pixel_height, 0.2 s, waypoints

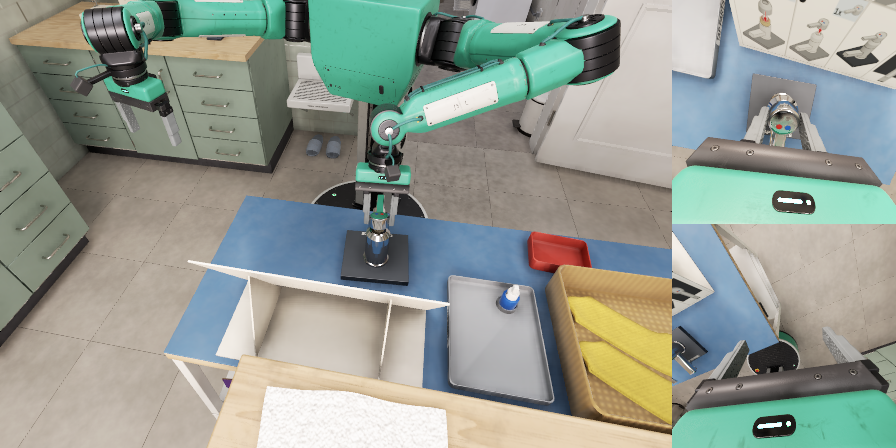R -398 458 712, 0 100 0, -90 0 44, 110. L 89 609 594, -3 95 -30, -99 0 13, 44. Camera 759, -1 72 69, 100 1 0

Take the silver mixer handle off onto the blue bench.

R153131302 L378217152500500500485
